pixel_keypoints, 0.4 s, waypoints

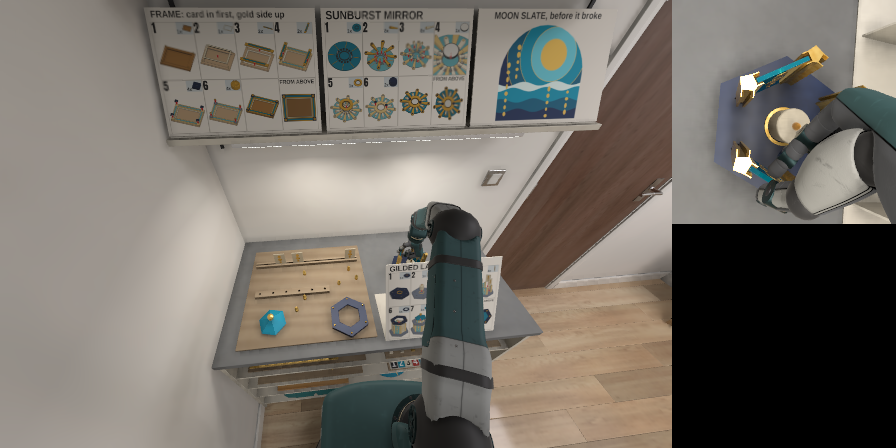R 295 131 1006, -52 36 78, 70 70 14, 1, tips 15 34 125, 17 57 125, 6 44 66. Base. Camera 1706, 0 -74 -68

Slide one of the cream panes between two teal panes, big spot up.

R586530500562537499567546501t500494500i498508500m500501504 B500500500
